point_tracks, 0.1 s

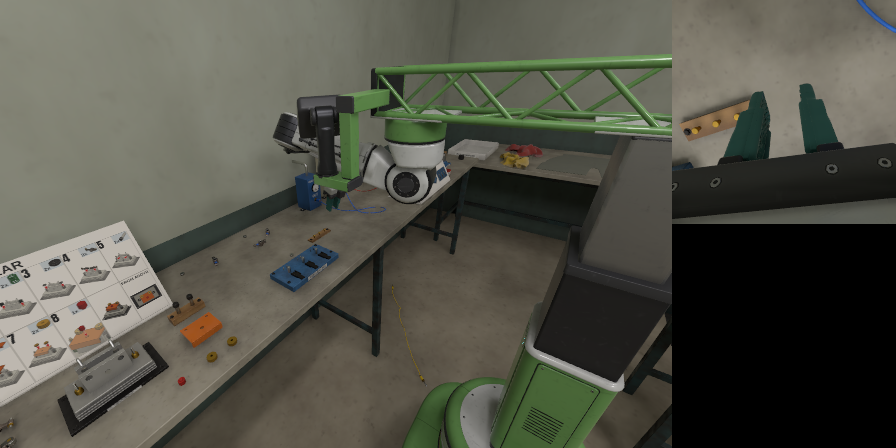R -16 -78 1301, -15 74 66, 74 -36 57, 30. Base. Camera 1504, -5 -88 -48
0: (335.5, 183.4, 1.222)
1: (327.2, 207.3, 1.286)
2: (335.5, 203.7, 1.315)
base: (0.000, 0.000, 0.000)

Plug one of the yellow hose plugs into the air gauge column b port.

0: (335.6, 183.4, 1.222)
1: (327.2, 207.3, 1.287)
2: (335.6, 203.7, 1.315)
base: (-0.011, -0.051, 0.000)
